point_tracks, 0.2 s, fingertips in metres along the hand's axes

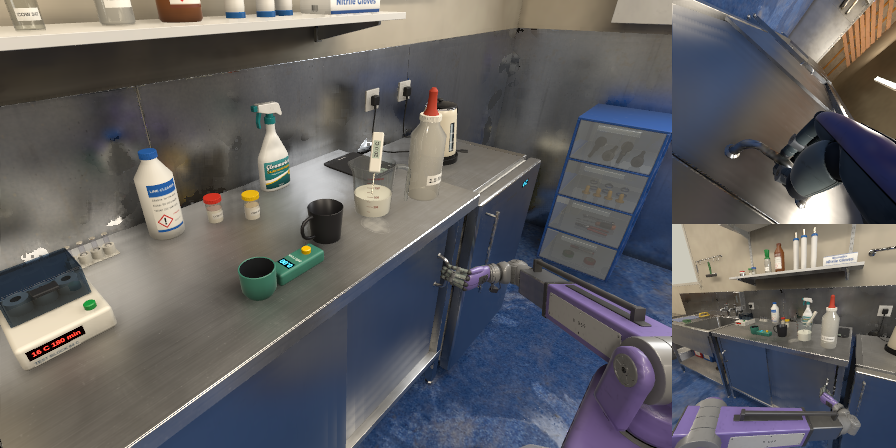R 364 167 1315, -85 -26 46, -53 43 -73, 0, tips 15 46 120, 20 58 122, 3 53 124, -13 57 120, -28 58 108. Camera 1440, -1 -86 -50
0: (481.0, 285.1, 1.260)
1: (445.3, 271.5, 1.322)
2: (443.3, 274.6, 1.307)
3 thumb: (0.015, 0.046, 0.120)
4 index: (0.020, 0.058, 0.122)
5 middle: (0.003, 0.053, 0.124)
6 ring: (-0.013, 0.057, 0.120)
7 little: (-0.028, 0.058, 0.108)

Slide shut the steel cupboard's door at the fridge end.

0: (482.3, 284.1, 1.263)
1: (446.7, 270.5, 1.326)
2: (444.7, 273.6, 1.311)
3 thumb: (0.017, 0.064, 0.111)
4 index: (0.020, 0.050, 0.120)
5 middle: (0.004, 0.044, 0.119)
6 ring: (-0.012, 0.052, 0.118)
7 little: (-0.027, 0.058, 0.107)
